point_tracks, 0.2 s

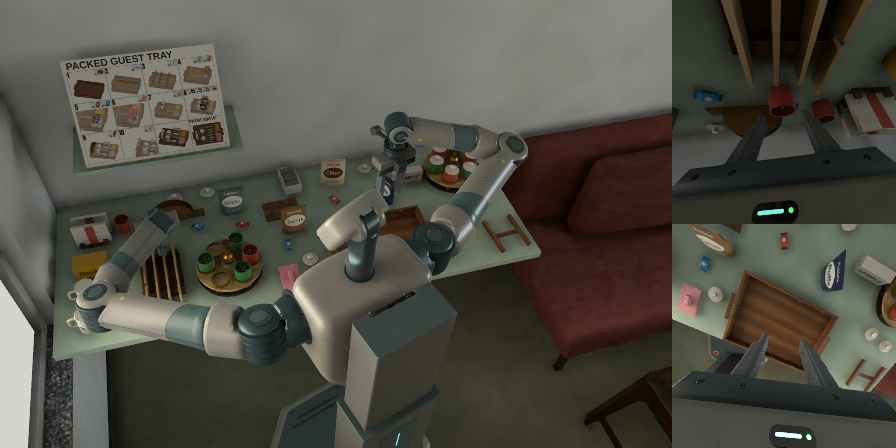R 163 -97 1845, -4 65 76, 84 -39 37, 58. L -599 -5 1961, -34 -2 94, -89 31 -32, 66. Base. Camera 1558, 4 -66 -75
0: (391.8, 163.3, 1.754)
1: (377.3, 196.2, 1.830)
2: (397.7, 187.0, 1.859)
10: (155.2, 222.0, 1.849)
11: (140.1, 225.5, 1.948)
12: (165.9, 217.4, 1.975)
base: (0.000, 0.000, 0.000)

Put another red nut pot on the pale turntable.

0: (391.9, 163.3, 1.754)
1: (377.4, 196.2, 1.830)
2: (397.7, 186.9, 1.860)
10: (156.0, 226.9, 1.865)
11: (141.6, 229.7, 1.965)
12: (167.3, 222.1, 1.991)
